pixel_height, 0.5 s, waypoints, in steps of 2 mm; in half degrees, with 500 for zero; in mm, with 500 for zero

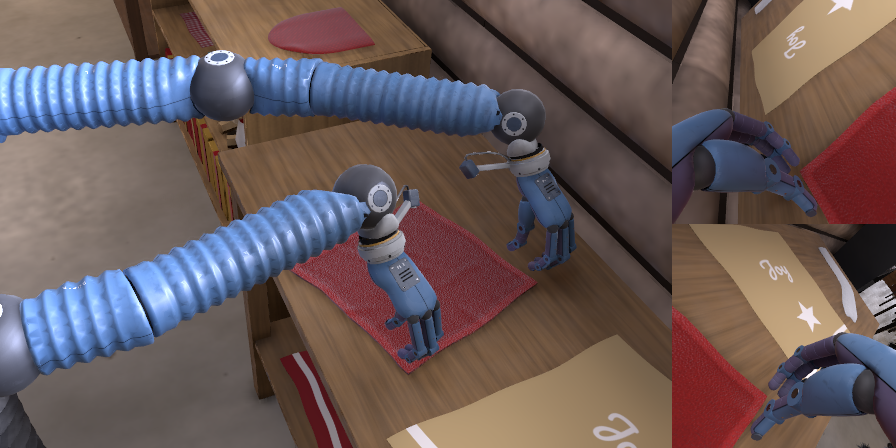R 100 846 718, -6 99 8, 64 10 -76, 35, tips 15 17 144, 23 66 142, 6 66 142, -10 67 137. L 315 849 895, -7 99 8, -64 -11 76, 35, tips 15 -16 144, 23 -66 142, 6 -66 142, -10 -67 137. Camera 1710, 0 66 75, 100 0 0

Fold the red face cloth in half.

R412354412500500500501t500500500i500500500m500500500r500500500 L526275412503501496501t500501499i500500500m500500500r500500500
